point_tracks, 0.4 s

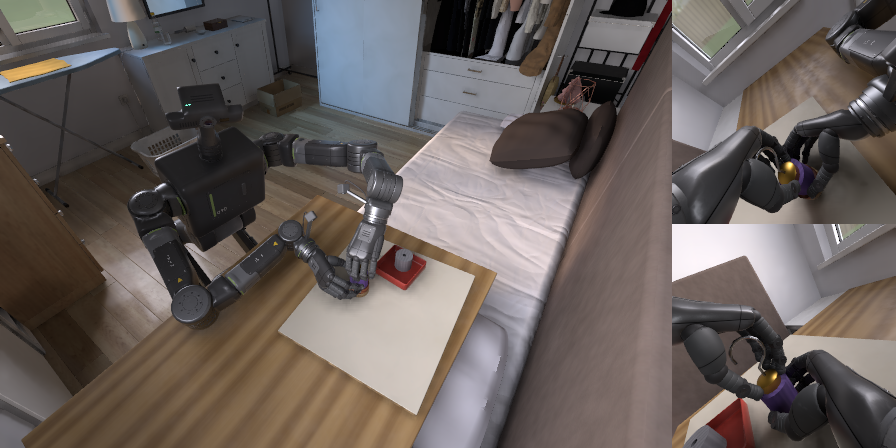R 58 146 902, 93 30 21, -3 63 -78, 40, tips 15 19 124, 21 75 125, 4 75 125, -12 74 122, -27 69 109. L 58 114 873, 3 74 68, 47 -61 64, 26, tips 19 -25 124, 21 -67 125, 4 -66 125, -12 -61 121, -28 -63 110. Base. Camera 779, -4 -73 -68
0: (314.3, 265.6, 0.878)
1: (356.7, 269.6, 0.926)
2: (357.2, 286.8, 0.879)
3: (0.015, 0.019, 0.124)
4: (0.021, 0.075, 0.125)
5: (0.004, 0.075, 0.125)
6: (-0.012, 0.074, 0.122)
7: (-0.027, 0.069, 0.109)
10: (358.3, 233.9, 0.792)
11: (361.3, 261.2, 0.888)
12: (353.7, 273.5, 0.858)
13: (0.019, -0.025, 0.124)
14: (0.021, -0.067, 0.125)
15: (0.004, -0.066, 0.125)
16: (-0.012, -0.061, 0.121)
17: (-0.028, -0.063, 0.110)
base: (0.000, 0.000, 0.000)

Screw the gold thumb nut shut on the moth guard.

0: (314.9, 264.8, 0.878)
1: (357.1, 268.6, 0.928)
2: (357.6, 286.6, 0.879)
3: (0.015, 0.018, 0.124)
4: (0.021, 0.076, 0.126)
5: (0.004, 0.076, 0.125)
6: (-0.013, 0.076, 0.122)
7: (-0.027, 0.071, 0.109)
10: (358.5, 233.8, 0.791)
11: (361.4, 260.4, 0.889)
12: (353.9, 274.0, 0.856)
13: (0.019, -0.024, 0.124)
14: (0.021, -0.069, 0.125)
15: (0.004, -0.068, 0.125)
16: (-0.012, -0.063, 0.121)
17: (-0.028, -0.065, 0.110)
